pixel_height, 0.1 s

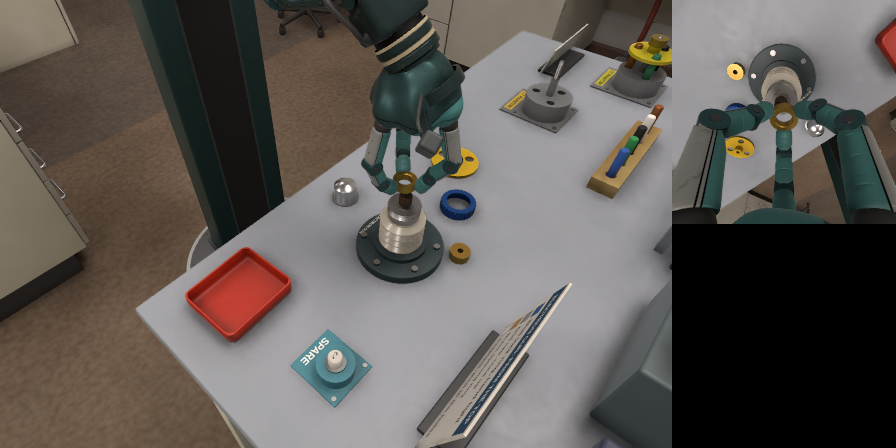R 78 375 414, 0 100 0, -87 0 49, 25, tips 0 -21 152, 18 10 152, -18 10 153. Base. Camera 516, -2 74 67, 100 2 0

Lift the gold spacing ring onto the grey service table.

R380165153500501500486t500506497i492495496m509494495 B500500500
